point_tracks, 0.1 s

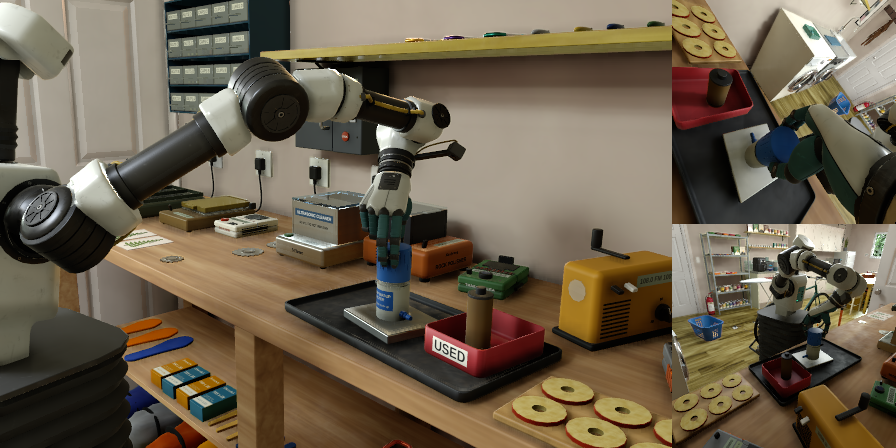R 98 51 1028, -1 98 21, -31 20 -93, 51, tips 15 15 124, 24 81 126, 7 80 126, -10 43 56, -22 41 51. Base. Camera 1307, 1 -98 -22
0: (394.7, 182.6, 1.002)
1: (397.2, 247.8, 1.061)
2: (388.0, 258.1, 0.995)
3: (0.015, 0.015, 0.124)
4: (0.024, 0.081, 0.126)
5: (0.007, 0.080, 0.126)
6: (-0.010, 0.043, 0.056)
7: (-0.022, 0.041, 0.051)
base: (0.000, 0.000, 0.000)

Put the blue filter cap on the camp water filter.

0: (395.0, 183.2, 1.003)
1: (399.1, 249.6, 1.053)
2: (386.4, 257.2, 1.004)
3: (0.015, 0.021, 0.124)
4: (0.024, 0.077, 0.126)
5: (0.007, 0.077, 0.125)
6: (-0.011, 0.043, 0.056)
7: (-0.021, 0.041, 0.052)
